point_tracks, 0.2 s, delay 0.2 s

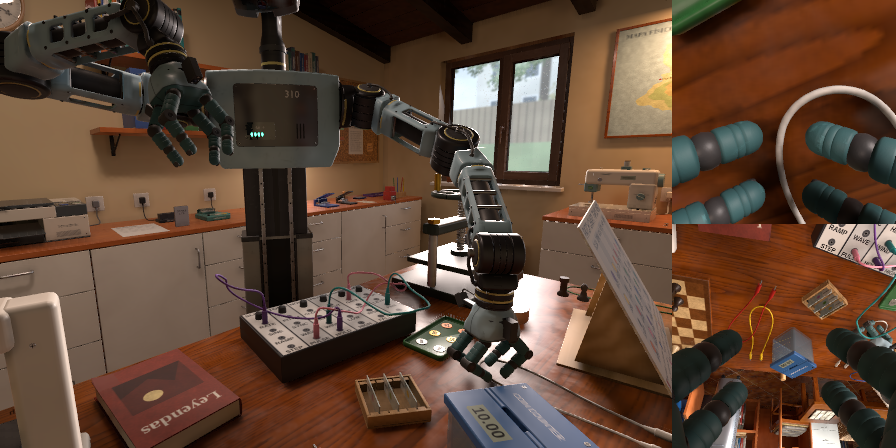R -200 -108 540, 37 92 -8, 56 -16 81, 47, tips 18 -32 131, 19 32 131, -19 32 131, -19 -32 131. L 262 264 625, 1 98 18, 95 -6 30, 20, tips 19 18 109, 19 -18 109, -19 -18 109, -19 18 109. Base. Camera 1135, -1 -98 -18
0: (173.9, 78.9, 0.550)
1: (180.5, 150.5, 0.513)
2: (219.5, 150.8, 0.568)
3: (0.018, -0.032, 0.131)
4: (0.019, 0.032, 0.131)
5: (-0.019, 0.032, 0.131)
6: (-0.019, -0.032, 0.131)
10: (491.6, 310.7, 0.603)
11: (495.9, 373.9, 0.631)
12: (477.0, 378.2, 0.619)
13: (0.019, 0.018, 0.109)
14: (0.019, -0.018, 0.109)
15: (-0.019, -0.018, 0.109)
16: (-0.019, 0.018, 0.109)
base: (0.000, 0.000, 0.000)

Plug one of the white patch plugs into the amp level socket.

0: (173.8, 79.0, 0.550)
1: (180.5, 150.5, 0.513)
2: (219.6, 150.8, 0.568)
3: (0.018, -0.031, 0.131)
10: (491.0, 315.5, 0.605)
11: (495.7, 378.5, 0.632)
12: (476.7, 382.9, 0.620)
